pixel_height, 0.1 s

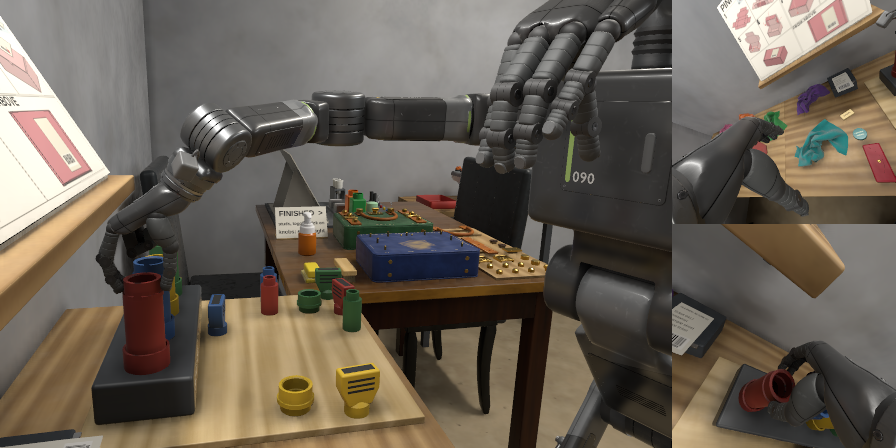R -260 239 666, 0 100 0, -100 0 -5, 44, tips 15 15 125, 23 75 125, 6 73 124, -11 43 56, -22 42 51. L 162 29 398, 0 100 0, 84 0 55, 96, tips 15 12 123, 21 -106 124, 4 -106 125, -13 -107 122, -28 -104 102. Base. Camera 434, 0 22 97, 100 -2 0

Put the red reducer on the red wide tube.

R141279196500500500503t500498500i500503500m500503500r500500500l501500501 L545148405500500500500 B500500500
